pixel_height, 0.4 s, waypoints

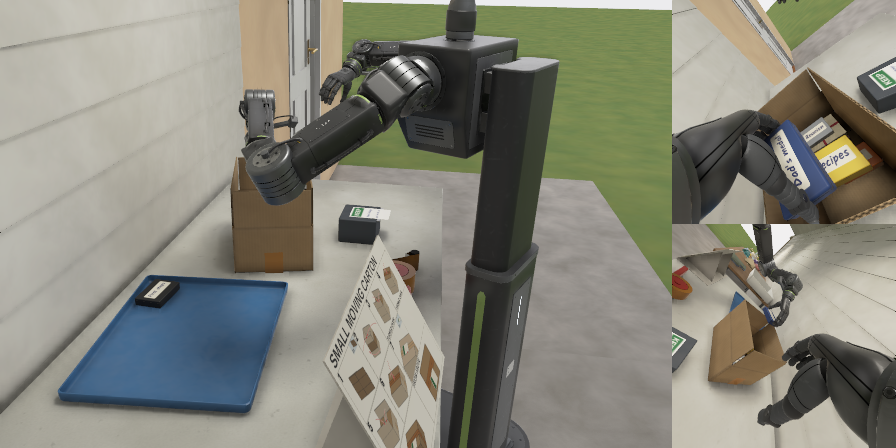R 3 393 1859, -32 93 -20, -46 -33 -82, 70, tips 13 -2 104, 17 80 105, 4 81 105, -10 82 102, -23 82 89. L -175 471 1469, 1 100 0, 18 0 -98, 81, tips 14 19 100, 18 -90 103, 4 -90 106, -10 -89 103, -24 -86 87. Base. Camera 746, 1 40 92, 100 -1 0

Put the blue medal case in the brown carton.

R335102353t500500500m500500500r499501500l500501500 L271151272500508501500t496476506i499520503m500518501r501510502l500500501 B500500500
